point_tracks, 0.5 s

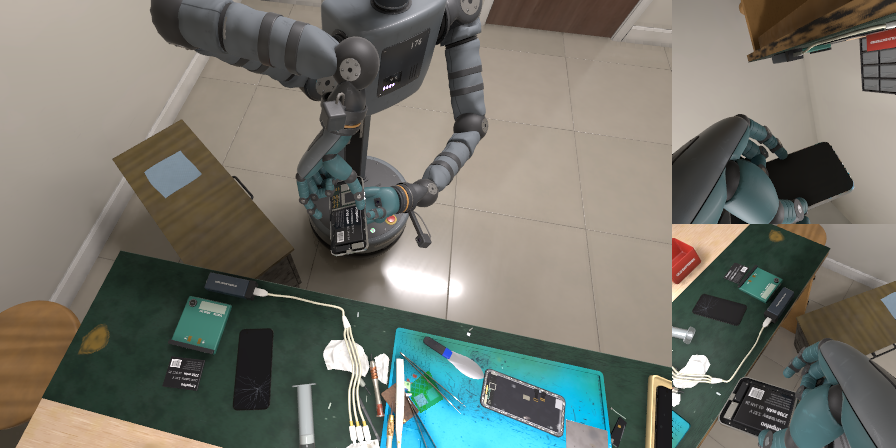R 2 -27 562, 38 77 51, -90 19 39, 43, tips 15 7 125, 15 86 125, 6 44 74, -10 40 66, -22 39 59. L 26 -9 606, -40 12 -91, 89 -20 -42, 32, tips 16 -14 125, 16 -78 126, 6 -45 63, -10 -43 56, -22 -41 51. Camera 677, -2 -44 -90
0: (305.6, 142.8, 0.501)
1: (353.6, 202.6, 0.550)
2: (319.7, 210.5, 0.575)
3: (0.015, 0.007, 0.125)
4: (0.015, 0.086, 0.125)
5: (0.006, 0.044, 0.074)
6: (-0.010, 0.040, 0.066)
7: (-0.022, 0.039, 0.059)
10: (369.8, 212.2, 0.715)
11: (362.8, 215.2, 0.595)
12: (336.8, 221.3, 0.617)
13: (0.016, -0.014, 0.125)
14: (0.016, -0.078, 0.126)
15: (0.006, -0.045, 0.063)
16: (-0.010, -0.043, 0.056)
17: (-0.022, -0.041, 0.051)

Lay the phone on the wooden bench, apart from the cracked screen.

0: (312.7, 150.3, 0.521)
1: (358.9, 207.3, 0.569)
2: (325.9, 214.8, 0.594)
3: (0.015, 0.007, 0.124)
4: (0.015, 0.087, 0.126)
6: (-0.010, 0.040, 0.065)
7: (-0.021, 0.039, 0.059)
10: (369.7, 212.2, 0.715)
11: (358.9, 216.1, 0.598)
12: (340.2, 220.5, 0.613)
13: (0.017, -0.048, 0.116)
14: (0.019, -0.044, 0.116)
15: (0.006, -0.045, 0.062)
16: (-0.010, -0.043, 0.055)
17: (-0.021, -0.041, 0.052)
